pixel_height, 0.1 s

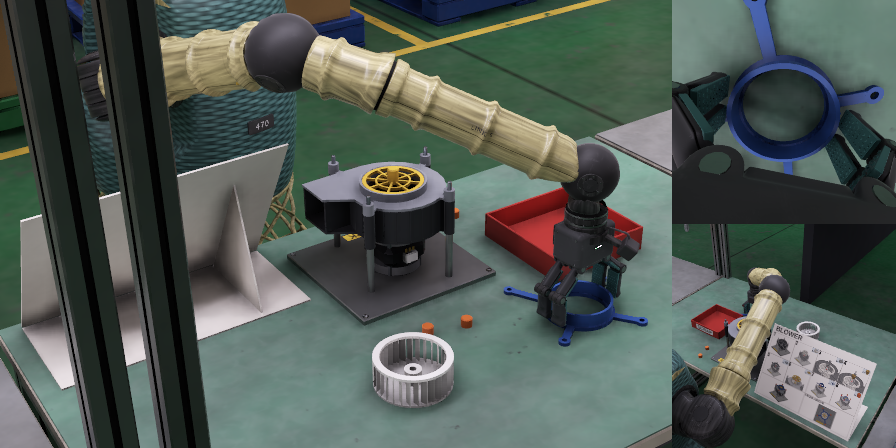R 338 974 1463, 0 100 0, -79 0 -61, 112. Base. Camera 987, -2 49 87, 100 4 0

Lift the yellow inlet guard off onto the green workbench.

R578302016 B500500500
